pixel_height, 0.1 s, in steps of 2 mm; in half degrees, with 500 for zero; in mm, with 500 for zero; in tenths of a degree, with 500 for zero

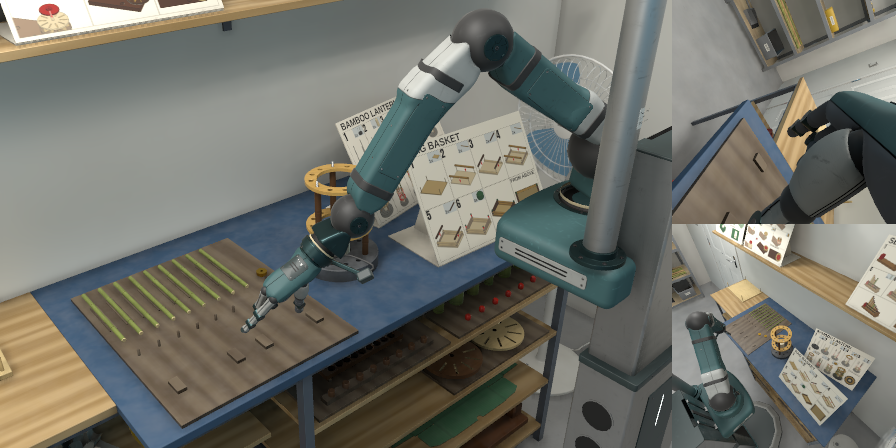R -125 747 1011, -32 92 22, -76 -12 -64, 72, tips 15 -12 123, 16 106 124, 6 44 74. Base. Camera 1764, -1 48 88, 100 2 0

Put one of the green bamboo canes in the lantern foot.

R260306502507501506498t500503500i500498501m500500500 B500500500
